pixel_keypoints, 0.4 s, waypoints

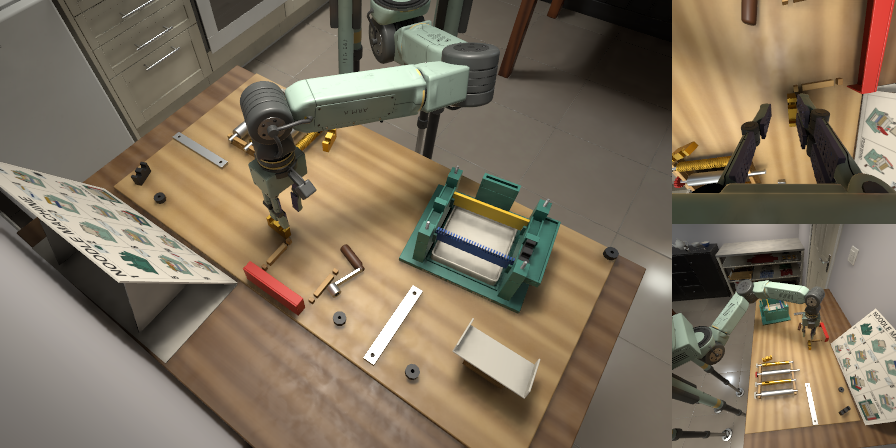R -93 -28 857, 4 55 83, -73 59 -36, 33. Base. Camera 795, -3 -55 -83

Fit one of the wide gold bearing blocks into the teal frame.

R428420526448467523429492521 B500500500
